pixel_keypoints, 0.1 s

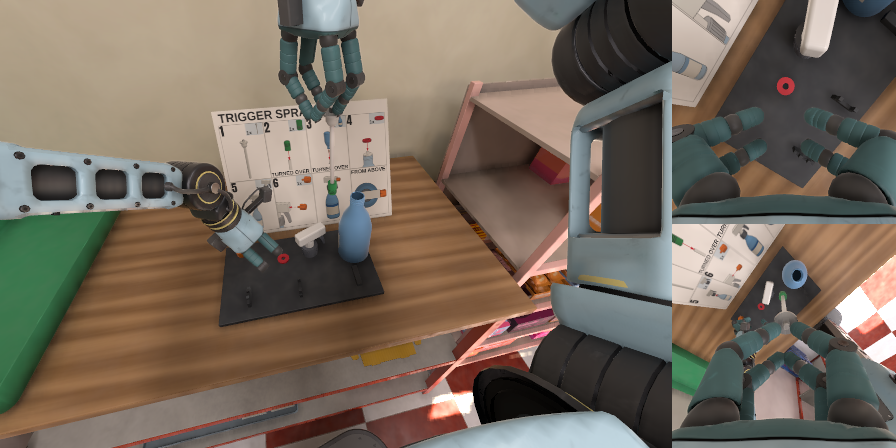R -20 -158 347, -1 71 71, 82 41 -40, 8, tips 19 -10 131, 19 14 132, -19 6 130, -19 -6 130. L -155 59 548, 22 51 83, 73 48 -49, 35, tips 19 25 110, 19 -25 110, -19 -25 110, -19 25 109. Head -25 45. Camera 504, 0 -70 -71

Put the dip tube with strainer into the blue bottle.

R519144557509312540520317546t500513495i500479491m500486493r500514493 L422481557446550530427529528t500500500i500500500m500499500r500500500
